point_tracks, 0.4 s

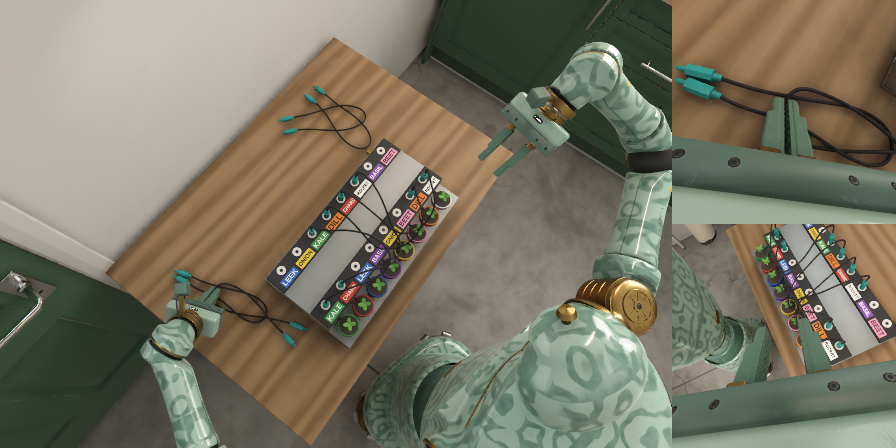R 294 -115 808, -59 63 50, -61 -76 23, 30. L -285 161 1003, 15 -35 93, 96 28 -5, 3. Base. Camera 1030, 5 -32 -95
0: (545.3, 112.7, 0.748)
1: (501.2, 171.2, 0.803)
2: (482.4, 151.7, 0.814)
10: (188.2, 321.2, 0.891)
11: (216.9, 293.9, 1.002)
12: (207.7, 291.0, 1.003)
base: (0.000, 0.000, 0.000)

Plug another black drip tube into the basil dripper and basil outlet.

0: (550.8, 112.5, 0.755)
1: (504.1, 168.8, 0.810)
2: (486.7, 148.7, 0.822)
10: (187.1, 320.7, 0.884)
11: (216.7, 293.6, 0.995)
12: (206.8, 290.6, 0.996)
